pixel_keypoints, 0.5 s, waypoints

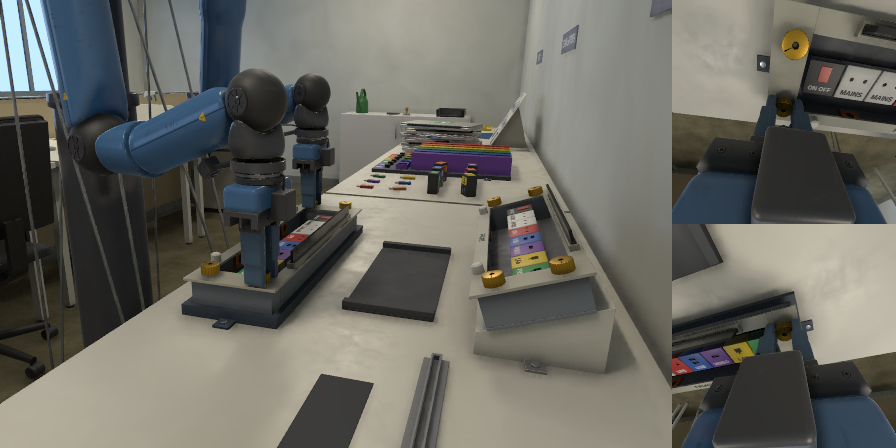R -100 64 688, -1 96 27, -37 25 -90, 24. L -52 -50 1096, -2 96 28, -32 26 -91, 24. Base. Camera 1118, 2 -96 -27

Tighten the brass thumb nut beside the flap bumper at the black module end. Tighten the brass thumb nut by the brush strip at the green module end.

R423438502438570474412570529 L475379500466464515483463485 B500500500
